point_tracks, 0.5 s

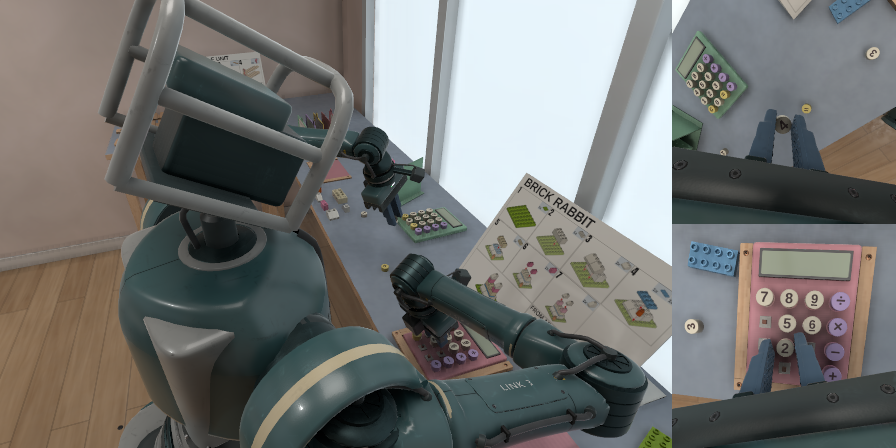R 201 224 872, 34 65 68, 56 44 -70, 24. L 138 -18 1022, 32 68 66, -56 70 -45, 18. Base. Camera 715, -3 -84 -55
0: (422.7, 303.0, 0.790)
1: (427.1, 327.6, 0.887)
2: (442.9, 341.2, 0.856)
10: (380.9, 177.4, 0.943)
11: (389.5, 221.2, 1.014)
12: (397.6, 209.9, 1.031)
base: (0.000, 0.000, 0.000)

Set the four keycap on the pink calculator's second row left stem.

0: (423.1, 300.8, 0.788)
1: (427.3, 325.7, 0.885)
2: (443.2, 339.3, 0.854)
10: (380.9, 177.4, 0.943)
11: (390.1, 220.4, 1.015)
12: (397.1, 210.7, 1.030)
